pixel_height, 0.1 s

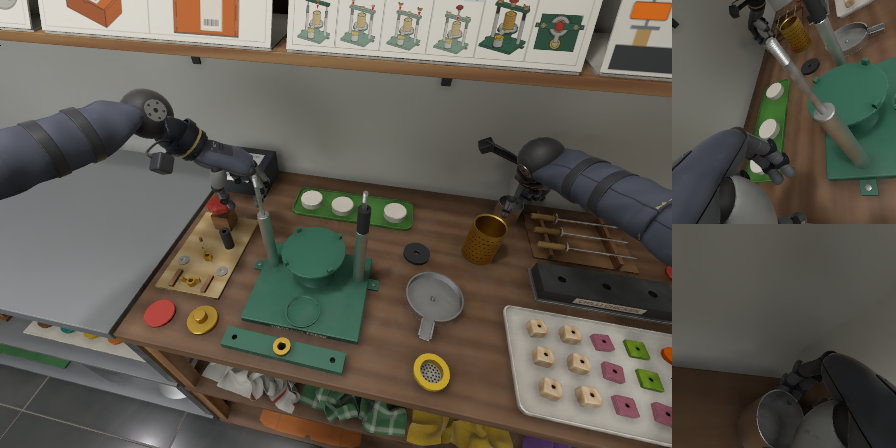R 421 530 561, 0 100 0, 67 0 74, 49, tips 15 12 124, 24 77 126, 6 77 125, -9 40 59, -21 39 53. L -185 439 476, 0 100 0, -96 0 -27, 35, tips 15 -22 124, 24 -72 126, 7 -72 126, -10 -40 66, -22 -39 59. Base. Camera 573, 0 73 69, 100 0 0

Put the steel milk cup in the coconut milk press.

R511204043500500500485t501516498i499491499m500492498r499501499l500500499 L229213104500518500499t500500500i500500500m500500500r500500500l500499500 B500500500
